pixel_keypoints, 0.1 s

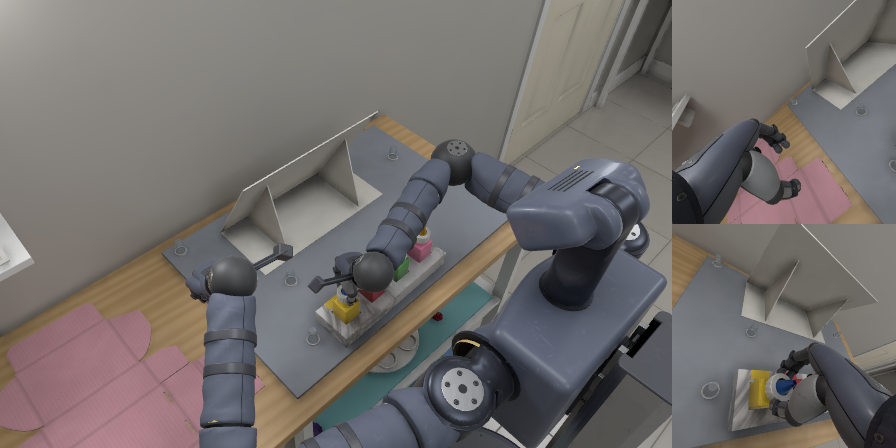R 23 145 1211, -1 67 74, -27 -71 65, 33, tips 15 22 124, 23 70 125, 6 70 125, -10 42 56, -22 41 51. L -206 144 1046, -1 67 74, 59 60 -54, 48, tips 15 -15 125, 24 -78 126, 6 -78 125, -10 -41 66, -21 -39 59. Base. Camera 1985, 1 -67 -74

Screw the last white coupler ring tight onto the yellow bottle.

R511546499512609504507588496t503522494i499488497m500490496r500500500l500500500 L380554500398630501382597498t500500500i500500500m500499500r500500500l500500500 B500500500
